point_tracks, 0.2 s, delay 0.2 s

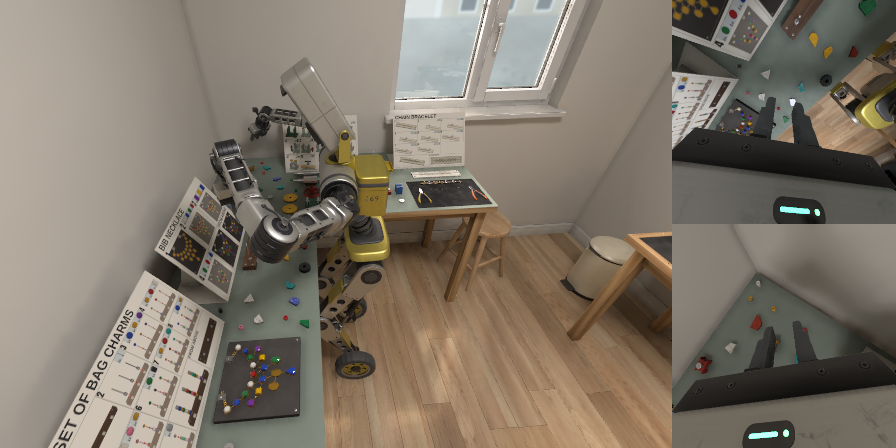R -454 -480 1712, -49 35 80, 63 -49 60, 25. L -277 -22 923, 1 77 63, 85 -34 40, 24. Base. Camera 877, -1 -78 -63
0: (259.9, 123.7, 1.616)
1: (250.3, 138.1, 1.699)
2: (256.8, 135.5, 1.726)
10: (234.0, 181.2, 0.847)
11: (249.9, 213.2, 0.932)
12: (235.6, 218.1, 0.914)
base: (0.000, 0.000, 0.000)

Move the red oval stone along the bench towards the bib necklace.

0: (264.3, 136.9, 1.712)
1: (255.0, 151.2, 1.789)
2: (260.5, 148.3, 1.818)
10: (233.9, 181.3, 0.847)
11: (249.8, 213.2, 0.932)
12: (235.5, 218.1, 0.914)
